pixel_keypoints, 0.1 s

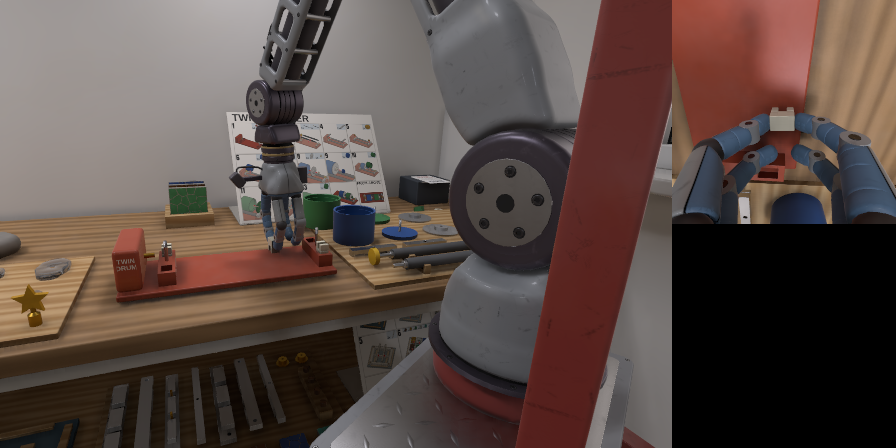R -102 27 778, 2 95 30, -45 -26 85, 20, tips 18 -19 146, 18 17 146, -18 15 145, -18 -15 145. Base. Camera 290, 3 -96 -28

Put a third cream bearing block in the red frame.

R443418495450513504445508488t500505499i500494499m500498500r500502500
